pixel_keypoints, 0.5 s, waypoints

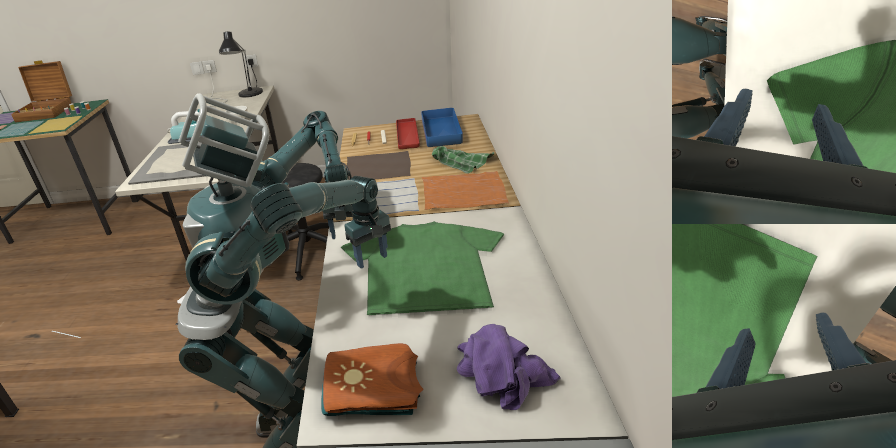R 96 90 1402, 15 84 52, -86 37 -35, 63. L 29 32 1681, 14 85 51, 99 -8 -13, 63. Base. Camera 950, -14 -85 -51

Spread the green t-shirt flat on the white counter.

R530531503548581495522591511 L504471505520518505497521504 B500500500
